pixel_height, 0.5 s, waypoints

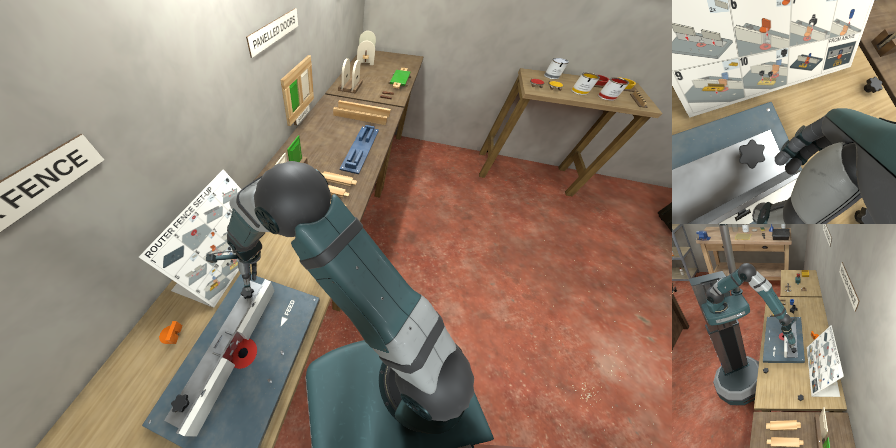R -273 759 374, -4 86 -50, -17 49 85, 44, tips 15 17 124, 21 76 125, 4 76 125. Base. Camera 925, 0 78 62, 100 0 0

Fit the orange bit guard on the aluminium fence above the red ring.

R248281166500500500499t500501500i500500500m500500500 B533502559
